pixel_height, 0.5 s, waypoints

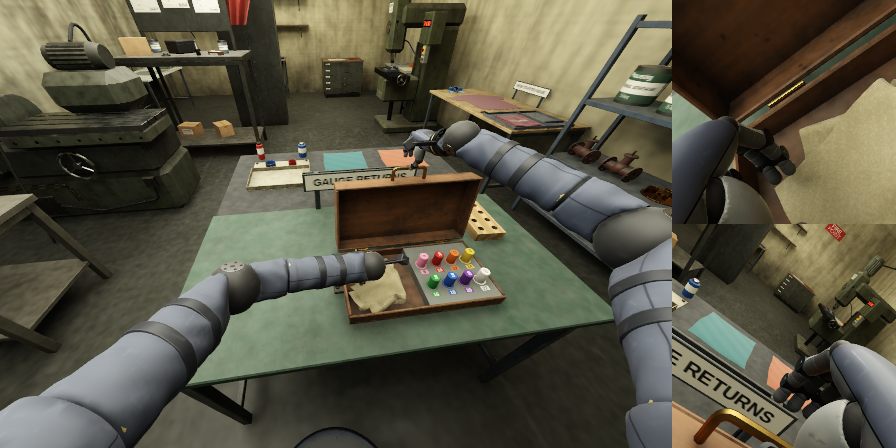R 230 318 652, -5 91 42, -12 -42 90, 35, tips 15 22 124, 21 72 126, 4 72 125, -13 72 122, -27 74 109. L 78 642 453, 0 100 2, 22 2 -98, 40, tips 15 -19 124, 23 -74 125, 6 -74 125, -10 -40 66, -21 -39 59. Base. Head 0 42. Camera 682, 0 67 74, 100 0 0

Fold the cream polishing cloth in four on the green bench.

R409159364500500500499t500500500i500500500l500500500 L357277020501499500501t500500500i500500500r500500500l500500500 B500500500 E501500
